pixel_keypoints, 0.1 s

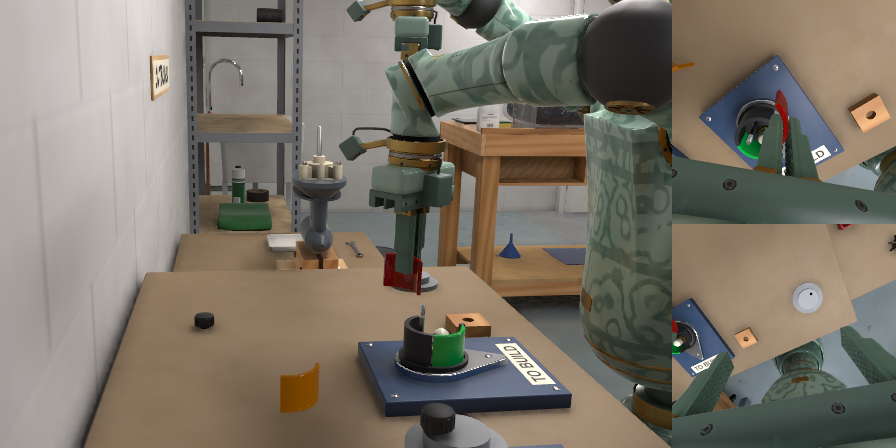R 110 -186 1112, -2 97 22, 9 -22 97, 110. L 88 47 897, -4 97 23, 65 -15 74, 5. Base. Camera 375, 2 -97 -22

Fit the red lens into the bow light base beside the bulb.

R574194500571320500571312500 L606413482604558481598564481
